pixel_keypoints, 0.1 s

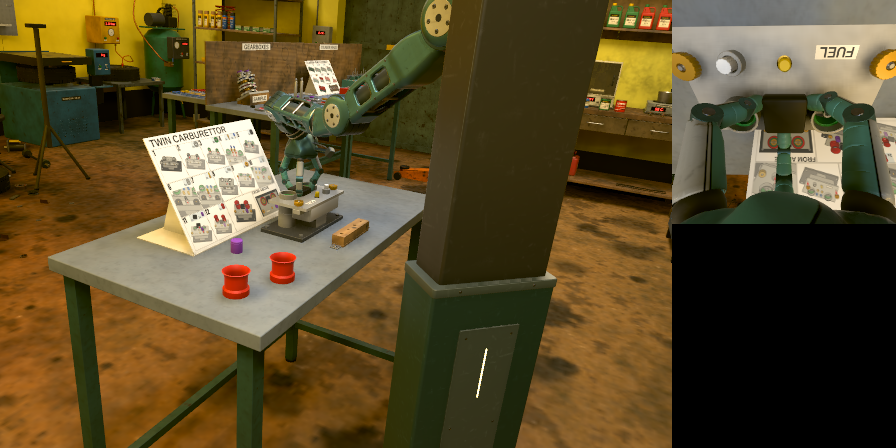R -103 -102 1511, -6 93 36, -85 14 -51, 50, tips 0 -34 152, 31 18 151, -26 15 151. Base. Camera 545, 7 -94 -35

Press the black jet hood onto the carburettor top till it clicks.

R465387502472447499455450503t501524491i470483487m526485487 B500500500
